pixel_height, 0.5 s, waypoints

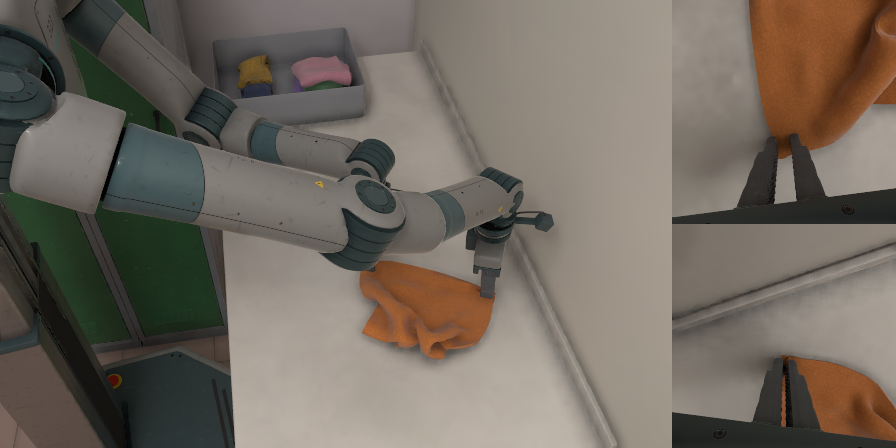R 281 1012 765, 9 100 -2, -30 1 -95, 5. L 57 1013 841, 3 100 -1, -30 0 -95, 17. Base. Camera 1029, -1 73 68, 100 1 0

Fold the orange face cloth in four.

R486289014499500499502 L369264012500500499485 B500500500
